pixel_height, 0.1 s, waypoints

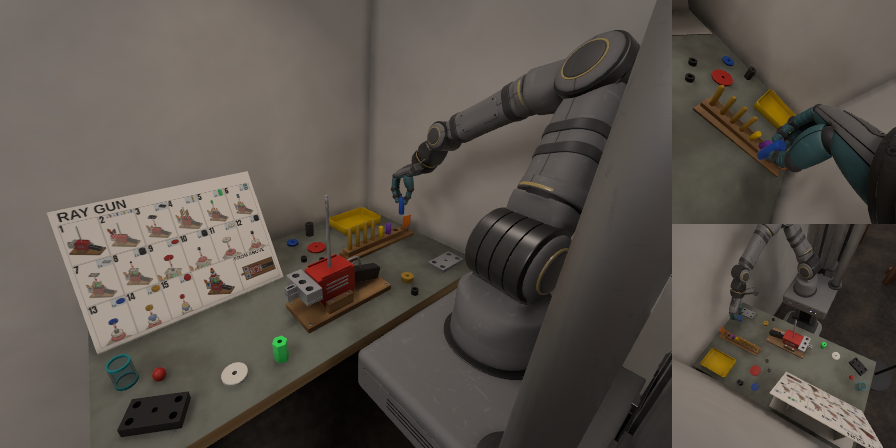R 174 334 811, 0 100 1, -56 -1 83, 8, tips 12 27 104, 21 49 105, 5 47 105. Base. Camera 507, -1 45 89, 100 3 0

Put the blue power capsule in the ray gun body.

R401198194499506501492t501510497i499494498m500495498 B501499500
